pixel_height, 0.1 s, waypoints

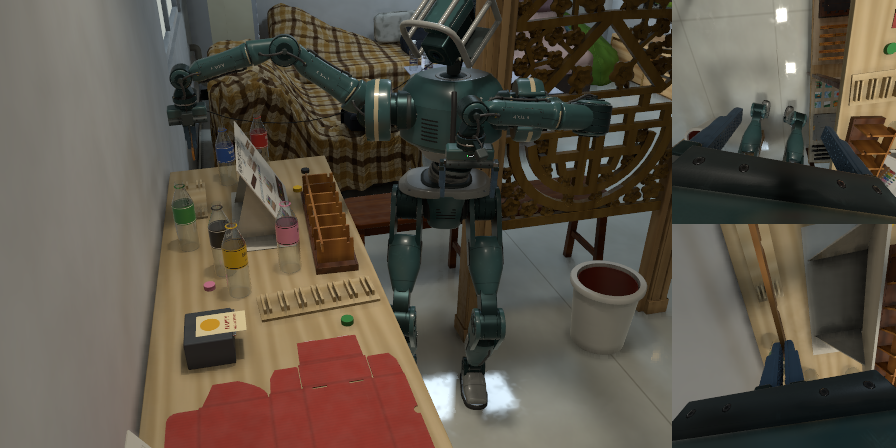R -461 685 1781, -1 100 5, 98 0 21, 5. L 296 697 1412, 0 100 0, -99 0 11, 110. Base. Camera 971, -2 48 88, 100 4 0

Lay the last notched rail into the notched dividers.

R192130325501500500495 L466191273 B500500500
